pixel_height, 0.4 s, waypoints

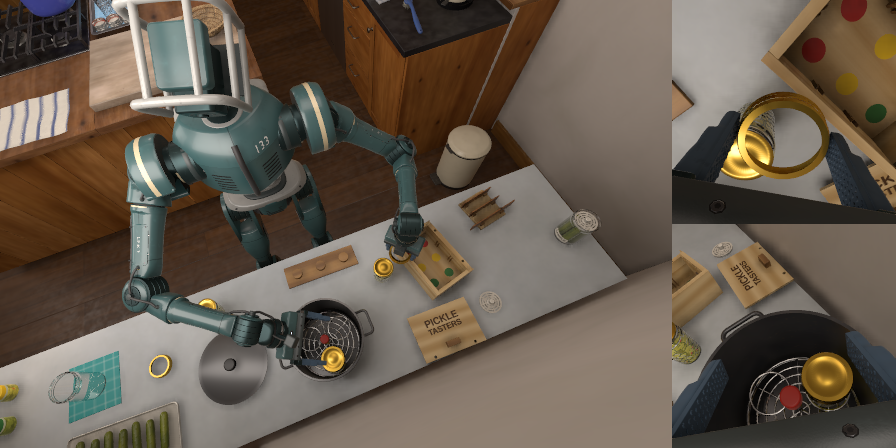R -97 888 76, 78 62 -6, -7 0 -100, 100. L 142 985 355, 0 100 -1, 89 0 -45, 72. Base. Camera 1130, -6 90 42, 100 7 0

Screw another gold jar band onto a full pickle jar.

R322339241500500500500 L400251145500500500488 B500484500
